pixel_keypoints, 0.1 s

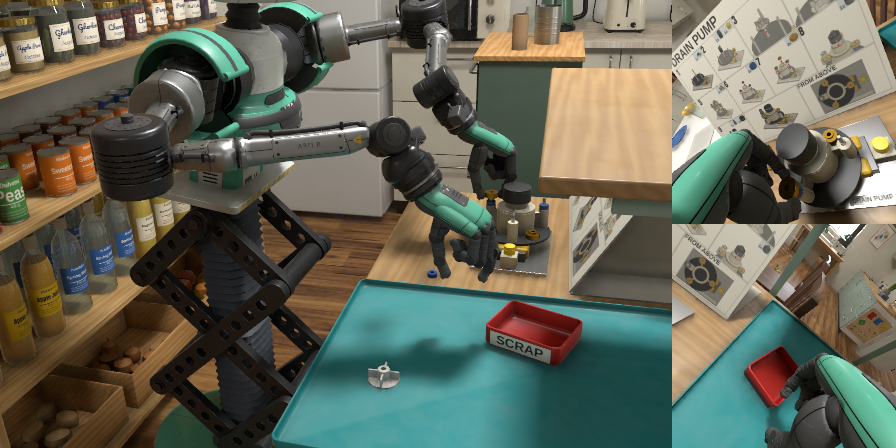R 181 67 981, 4 92 38, 95 7 -29, 22, tips 15 21 124, 15 73 125, 6 43 74, -10 40 66, -21 39 60. L 287 -59 1277, 4 92 39, -100 5 -1, 11, tips 15 -27 124, 15 -64 125, 7 -43 74, -10 -40 66, -22 -39 60. Base. Camera 558, -5 -92 -39

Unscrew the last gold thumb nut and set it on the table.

R628450500613567499640571501t500500500i500500500m500501500r500500500l500500500 L657356500649450499660450500t501487496i502510496m500500497r500500497l501500497 B500500500
